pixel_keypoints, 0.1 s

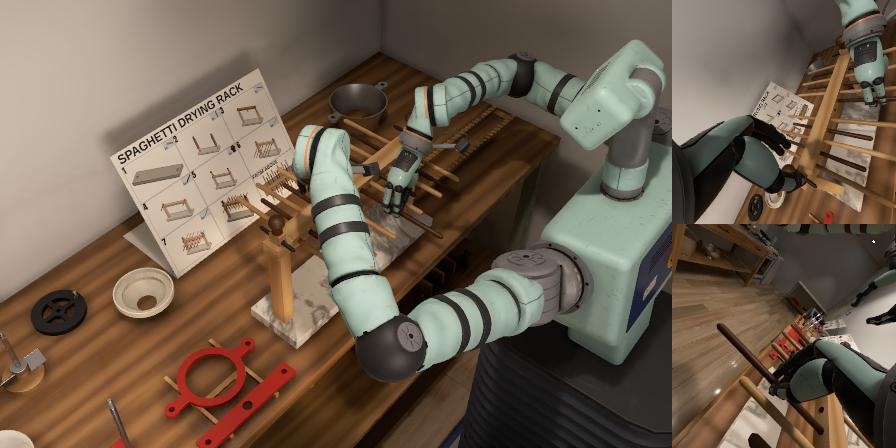R 120 -31 1425, -5 76 64, -62 48 -62, 5, tips 13 33 105, 19 51 107, 4 50 106. L -39 -46 1247, 0 69 72, 33 68 -65, 35, tips 12 -16 105, 18 -63 105, 4 -63 105. Base. Camera 1250, 1 -70 -72

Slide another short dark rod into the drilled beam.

R560392506557465505550472507t499509497i500496499m500494498 L474375500480473501471443499t500501500i500499500m499500501
